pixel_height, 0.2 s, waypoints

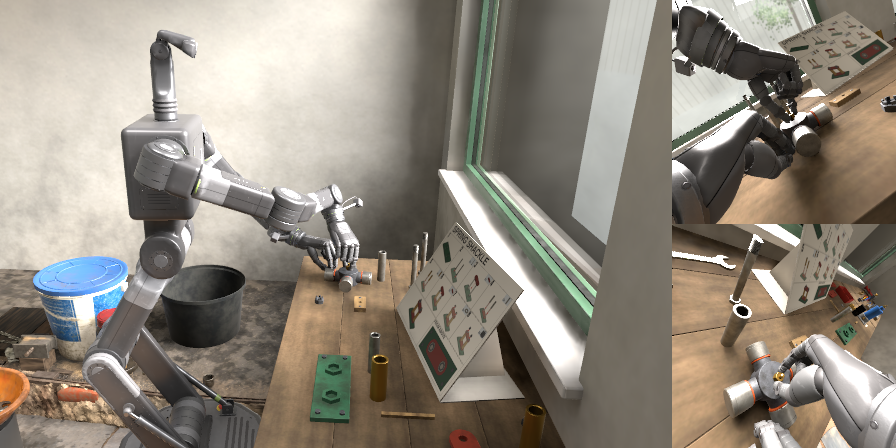R 55 677 1553, 0 100 -1, 51 -1 -86, 5, tips 15 34 124, 17 61 126, 6 45 62, -10 43 56, -22 42 51. L 0 715 1601, 46 83 -32, -83 53 19, 0, tips 14 -40 123, 23 -49 125, 6 -49 125, -10 -41 60, -21 -40 54. Base. Camera 739, 1 33 94, 100 -3 0

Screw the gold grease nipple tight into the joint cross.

R348264063500452500502t500498500i500500500m500500500r500499500l501500500 L329269024500500500500t500497499i500502499m500501500r500500500l500500500
